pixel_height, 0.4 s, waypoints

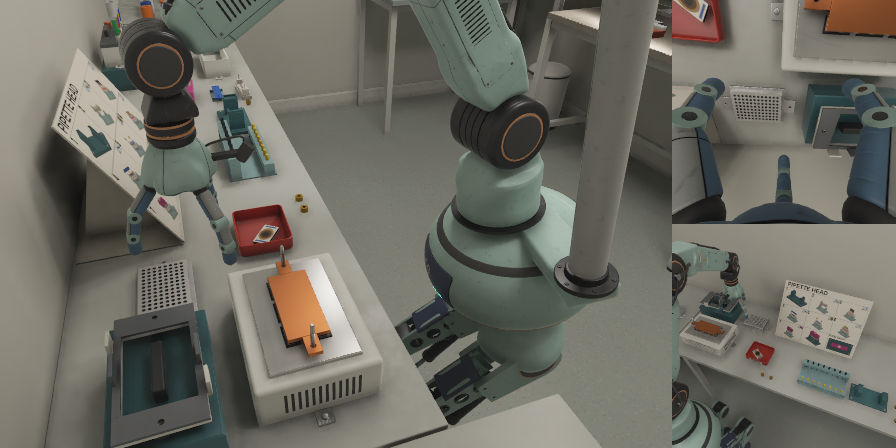R -206 428 569, 0 100 0, -15 0 -99, 140, tips 0 -78 147, 67 39 146, -67 39 146. Base. Camera 587, 0 59 81, 100 0 0

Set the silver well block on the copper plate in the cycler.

R160238134500576500499t500500500i500500500m500500500 B500500500
